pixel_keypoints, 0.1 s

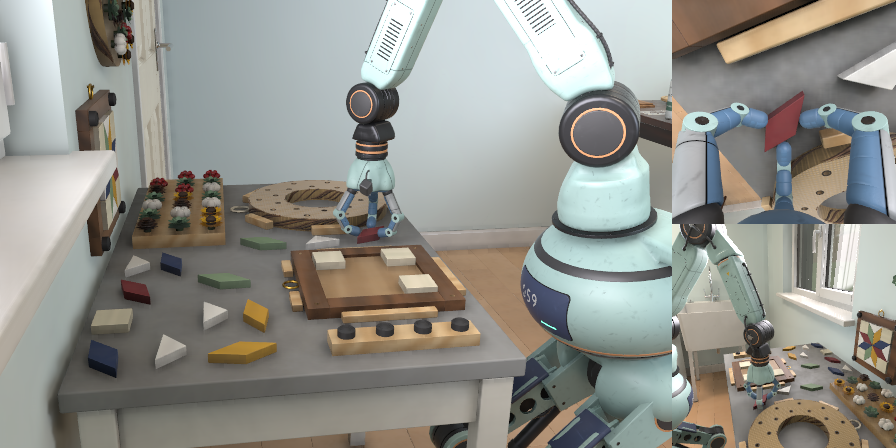R 64 18 1317, -1 95 31, -78 -20 59, 39, tips 0 -28 132, 24 13 133, -24 14 132. Base. Camera 443, 1 -95 -32

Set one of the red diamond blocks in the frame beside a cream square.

R534422500544517501521508499t500502500i498499499m502499500
